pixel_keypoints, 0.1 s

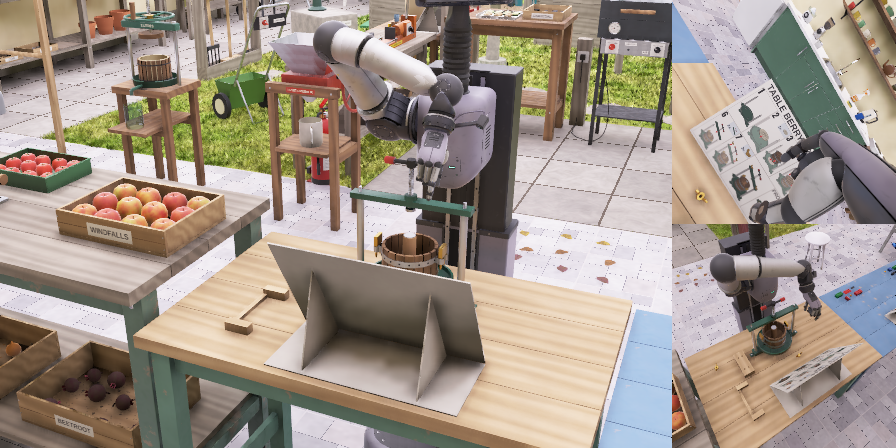R 199 -73 1629, -4 87 49, -33 45 -83, 37, tips 13 5 105, 13 72 105, 5 37 63, -9 34 56. Base. Camera 938, -2 -92 -40

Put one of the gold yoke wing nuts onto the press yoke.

R594420525591491518587504526t500511500i500490500m500500499r500500500 B500500500
